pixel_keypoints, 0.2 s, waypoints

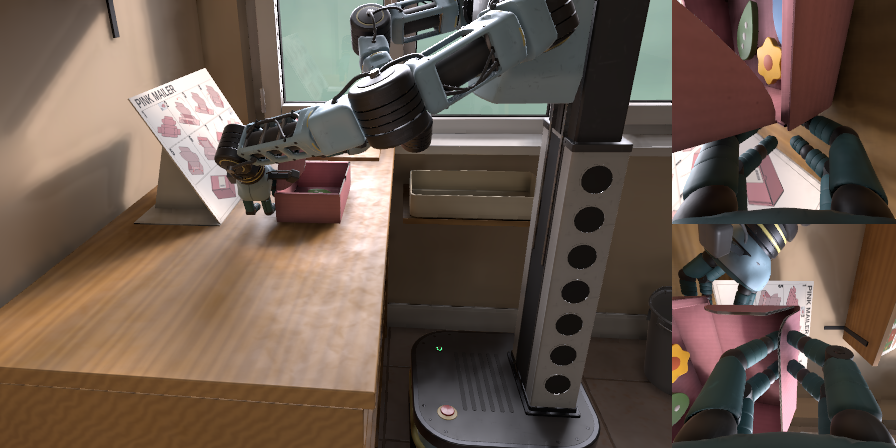R -59 -184 1055, -99 1 12, -6 -91 -40, 0, tips 19 -5 130, 19 10 131, -19 10 130, -19 -5 130. L -150 -53 1095, 9 35 93, -5 94 -34, 13, tips 18 15 131, 19 -15 131, -19 -15 131, -19 15 131. Base. Camera 1181, -3 -91 -41

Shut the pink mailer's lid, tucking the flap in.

R526372505470383505468368505t500512494i500479489m500482491r500517491 L416425501429475500430450502t500501500i500500500m500500500r500500500 B500500500
